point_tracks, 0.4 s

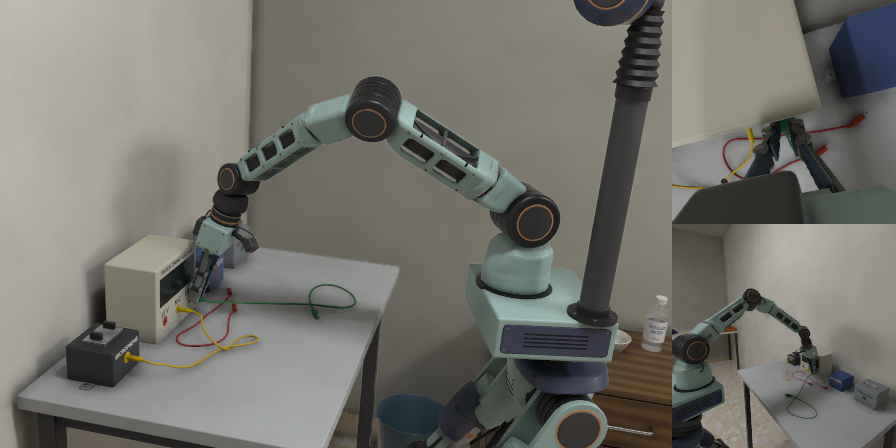R -304 148 1647, -37 86 36, 22 -29 93, 15. Base. Camera 727, 6 -95 -31
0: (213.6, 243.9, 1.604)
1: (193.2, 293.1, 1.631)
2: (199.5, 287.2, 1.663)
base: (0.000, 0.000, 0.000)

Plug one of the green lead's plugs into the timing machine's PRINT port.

0: (212.4, 244.2, 1.605)
1: (191.5, 292.3, 1.635)
2: (196.7, 287.6, 1.661)
